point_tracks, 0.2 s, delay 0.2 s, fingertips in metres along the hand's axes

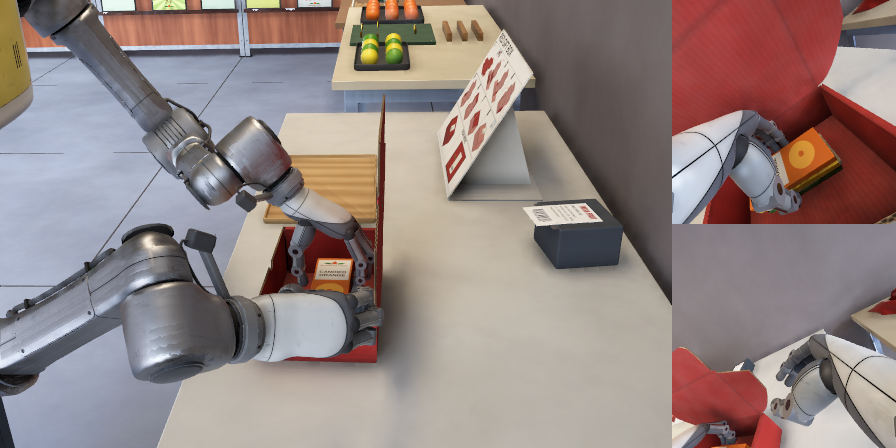R 3 85 864, 24 -5 97, 97 9 -24, 26, tips 15 30 134, 25 71 135, 6 72 135, -11 73 131. L -9 85 1149, 3 90 43, -100 -1 9, 67, tips 12 -9 134, 25 -93 135, 6 -93 135, -11 -93 131. Base. Camera 627, -3 -90 -43
0: (308.3, 315.4, 0.748)
1: (318.3, 295.2, 0.869)
2: (357.2, 299.8, 0.858)
3 thumb: (0.015, 0.030, 0.134)
4 index: (0.025, 0.071, 0.135)
5 middle: (0.006, 0.072, 0.135)
6 ring: (-0.011, 0.073, 0.131)
10: (326.2, 207.0, 1.097)
11: (300.5, 278.6, 1.153)
12: (357.8, 279.4, 1.145)
13 thumb: (0.012, -0.009, 0.134)
14 index: (0.025, -0.093, 0.135)
15 middle: (0.006, -0.093, 0.135)
16 ring: (-0.011, -0.093, 0.131)
base: (0.000, 0.000, 0.000)

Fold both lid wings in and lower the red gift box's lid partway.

0: (308.4, 315.4, 0.748)
1: (318.3, 295.4, 0.869)
2: (357.3, 300.0, 0.858)
3 thumb: (0.015, 0.029, 0.134)
4 index: (0.025, 0.072, 0.135)
5 middle: (0.006, 0.072, 0.134)
10: (325.6, 177.4, 1.087)
11: (301.1, 252.0, 1.139)
12: (355.9, 252.6, 1.132)
13 thumb: (0.012, -0.012, 0.134)
14 index: (0.025, -0.092, 0.135)
15 middle: (0.006, -0.092, 0.135)
16 ring: (-0.012, -0.092, 0.131)
